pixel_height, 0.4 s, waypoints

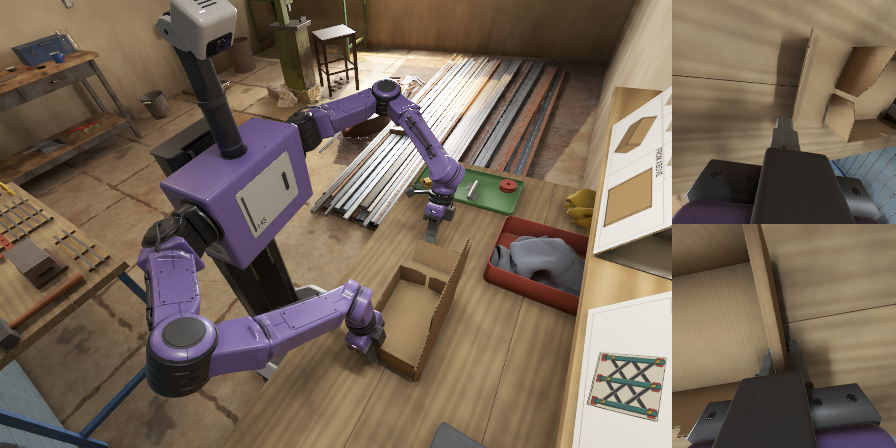R -6 797 325, 16 98 -14, -54 -3 -84, 15. L 197 745 643, -19 94 -30, -52 -35 -78, 0. Base. Camera 815, -9 71 70, 99 13 0

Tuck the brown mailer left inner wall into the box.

R373354006499500501499 L424254033494500506500 B500500499
